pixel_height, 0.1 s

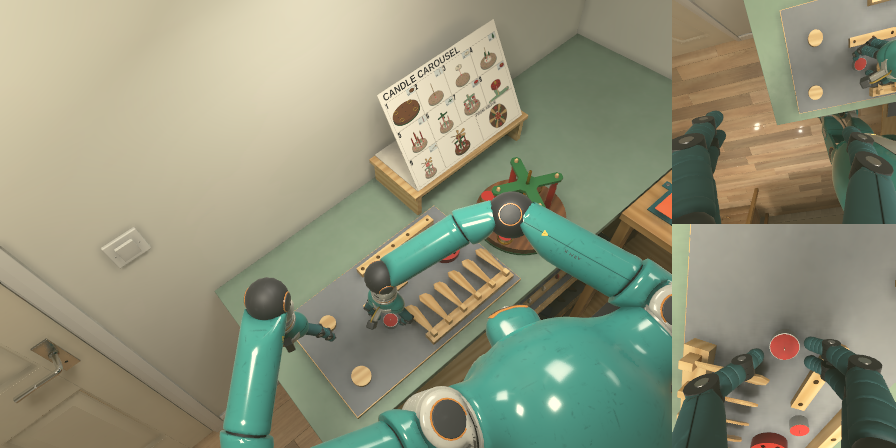R -35 1233 550, 4 100 5, -89 1 46, 44, tips 0 -31 145, 12 30 147, -12 30 147. L -218 972 371, -1 100 0, 93 1 38, 126, tips 0 75 145, 12 -74 147, -12 -74 147. Base. Camera 1286, -12 82 56, 99 14 0

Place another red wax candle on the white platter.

R390318037500499500501t500500500i500500500m500500500 L295350314 B500500500
